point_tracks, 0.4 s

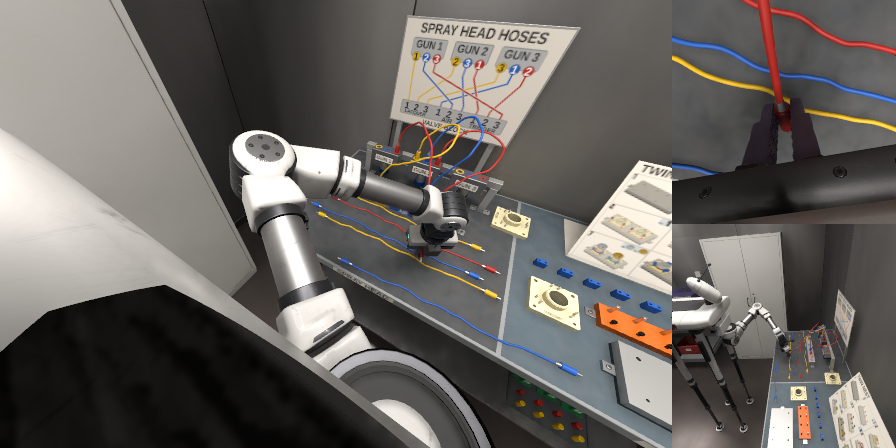R 247 77 651, 9 46 88, 100 0 -10, 13. Base. Camera 596, 0 -67 -75
0: (432.4, 232.2, 0.545)
1: (414.2, 249.6, 0.652)
2: (426.1, 249.7, 0.649)
base: (0.000, 0.000, 0.000)

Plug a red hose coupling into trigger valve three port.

0: (430.4, 233.5, 0.549)
1: (416.4, 239.4, 0.667)
2: (423.5, 239.7, 0.664)
